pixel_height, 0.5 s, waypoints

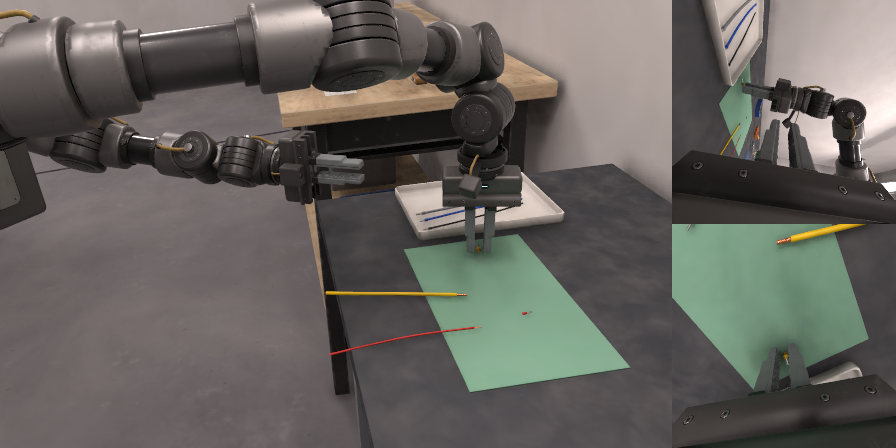R 183 472 812, 0 100 0, -99 0 16, 14. L 1 370 889, 92 0 -38, 0 -100 0, 14. Camera 494, -4 46 89, 100 8 0

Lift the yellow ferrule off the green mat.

R478246013500503500500 L354170124500500500500
